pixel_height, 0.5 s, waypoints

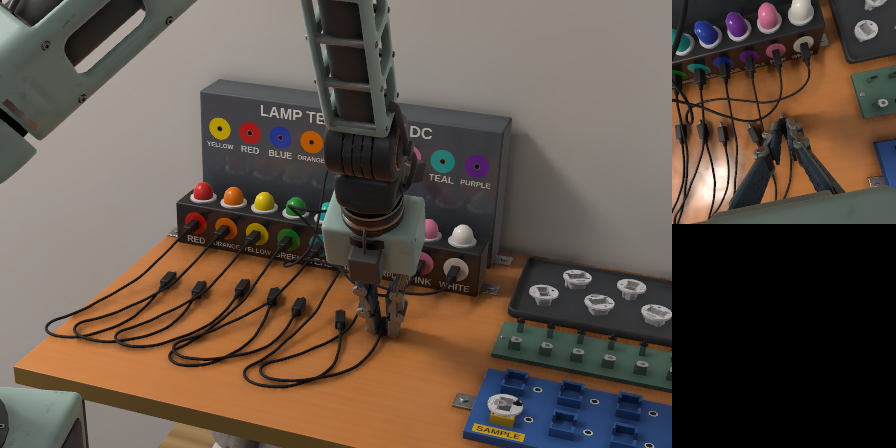R 68 587 1014, 11 90 41, 96 0 -27, 11. Camera 610, 1 42 91, 100 -2 0

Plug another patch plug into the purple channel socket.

R377310049500501500489
